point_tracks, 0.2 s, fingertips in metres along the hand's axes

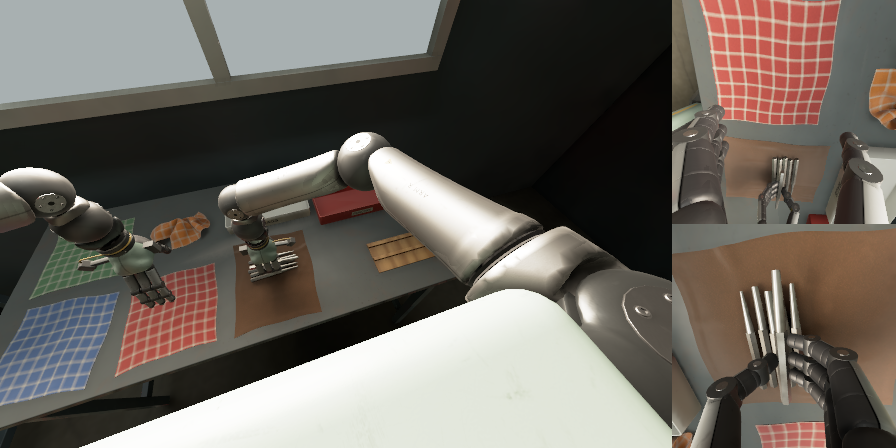R -214 128 737, -2 54 84, 27 81 -52, 9, tips 0 -15 144, 23 12 146, 0 11 146, -23 11 146. L -460 132 595, -1 58 81, -31 -77 55, 126, tips 0 76 145, 23 -74 147, 0 -74 147, -23 -74 147. Base. Head -18 54. Camera 1547, 0 -59 -81
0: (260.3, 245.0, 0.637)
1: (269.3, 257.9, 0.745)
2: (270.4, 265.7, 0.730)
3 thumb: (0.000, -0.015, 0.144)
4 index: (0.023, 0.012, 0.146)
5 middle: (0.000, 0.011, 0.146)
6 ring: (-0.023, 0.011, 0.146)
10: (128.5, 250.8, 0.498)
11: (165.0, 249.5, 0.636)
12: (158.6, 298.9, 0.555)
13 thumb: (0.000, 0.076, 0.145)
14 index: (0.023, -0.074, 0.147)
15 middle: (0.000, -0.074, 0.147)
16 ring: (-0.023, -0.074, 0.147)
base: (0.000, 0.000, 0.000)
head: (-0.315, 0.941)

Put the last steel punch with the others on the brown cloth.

0: (257.7, 247.1, 0.644)
1: (267.1, 260.6, 0.750)
2: (268.1, 266.0, 0.740)
3 thumb: (0.000, -0.003, 0.139)
4 index: (0.023, 0.005, 0.143)
5 middle: (0.000, 0.002, 0.142)
6 ring: (-0.023, 0.003, 0.143)
10: (128.7, 250.7, 0.498)
11: (165.1, 249.4, 0.636)
12: (158.8, 298.8, 0.555)
